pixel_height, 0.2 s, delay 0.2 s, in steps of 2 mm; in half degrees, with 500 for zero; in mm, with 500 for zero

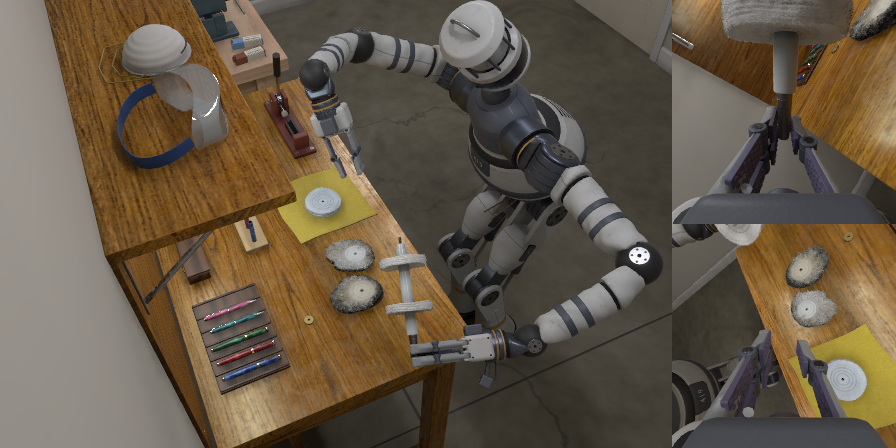R -33 1045 1119, 30 86 -42, -94 34 2, 31. L 97 1185 694, -100 5 -8, 0 85 53, 14. Camera 2057, -5 74 67, 100 6 0

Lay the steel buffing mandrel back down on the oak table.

R349166506500500500500 L426375418506500500486
